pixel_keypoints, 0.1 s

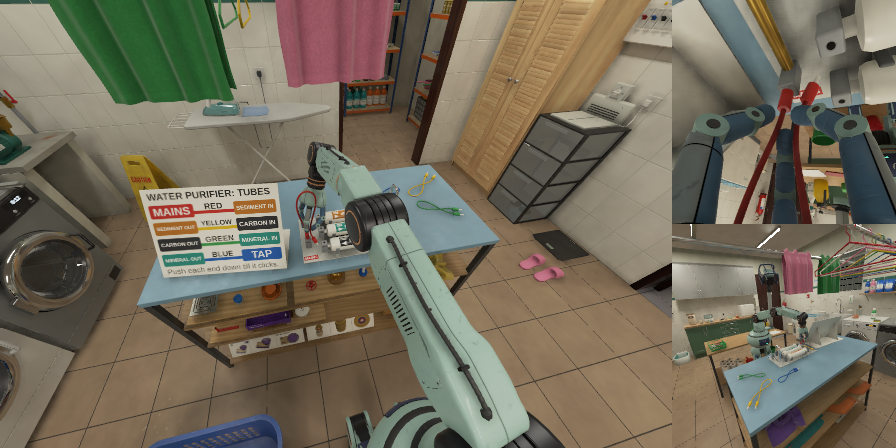R -99 10 797, -22 89 41, 76 42 -50, 17, tips 0 -18 147, 14 8 146, -13 9 146. Base. Head -12 46. Camera 687, 0 -70 -72

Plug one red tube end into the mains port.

R479452506469495509478503502t500497500i505503501m490502501 B500500500
